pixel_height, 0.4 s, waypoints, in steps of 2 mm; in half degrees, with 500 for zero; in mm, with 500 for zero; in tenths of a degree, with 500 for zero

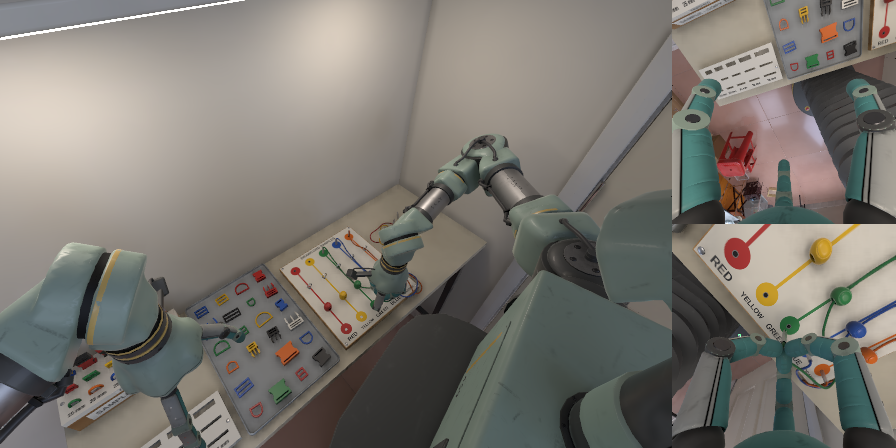R 115 714 405, -7 100 -1, 43 4 90, 1, tips 0 -11 132, 9 5 133, -4 2 133. L -207 467 136, 0 100 0, 62 0 78, 142, tips 0 82 147, 71 -41 147, -71 -41 147. Base. Camera 1537, 0 73 69, 100 1 0

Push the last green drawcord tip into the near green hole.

R380297409499500520499t500503498i495497497m504497496 L192379535500500500500 B500500500
